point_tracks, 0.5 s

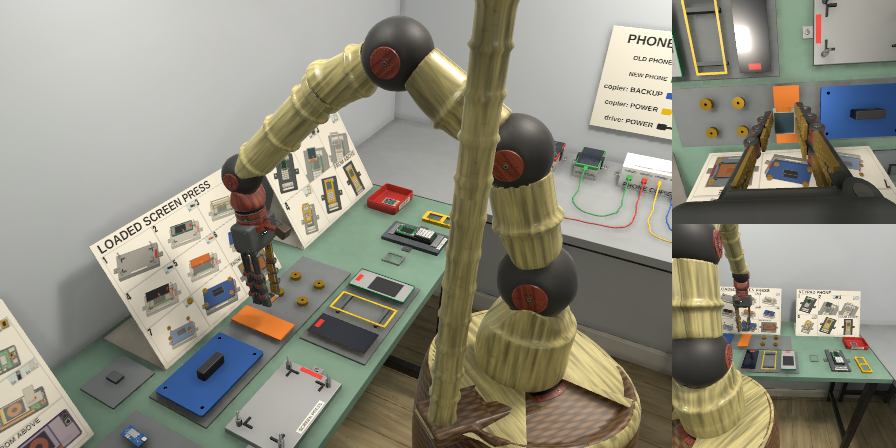R -149 146 1255, 13 88 46, -51 45 -73, 35. Base. Camera 1749, 0 -85 -53
0: (256.5, 242.4, 1.200)
1: (274.2, 283.3, 1.275)
2: (259.1, 296.7, 1.235)
base: (0.000, 0.000, 0.000)

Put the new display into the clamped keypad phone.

0: (300.4, 220.5, 1.280)
1: (314.1, 260.8, 1.352)
2: (303.3, 271.1, 1.318)
